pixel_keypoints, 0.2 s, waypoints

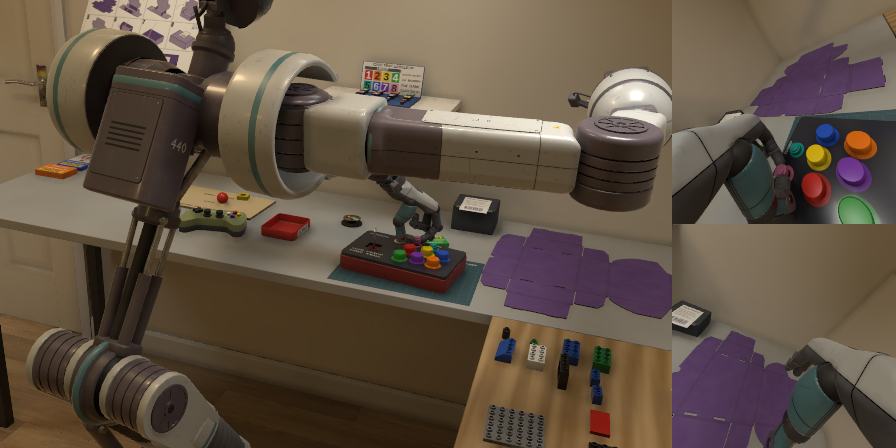R 607 -91 1545, -5 93 36, 61 -26 75, 119, tips 21 -14 152, 30 130 154, 6 130 155. L 203 47 1778, -6 93 37, -92 9 -37, 5, tips 24 -39 133, 27 -73 135, 8 -55 79. Base. Camera 729, 5 -93 -36

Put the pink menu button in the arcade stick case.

R784357500t500500500 L584462501577529502582527500t501490496i502510496m500500500 B500500500
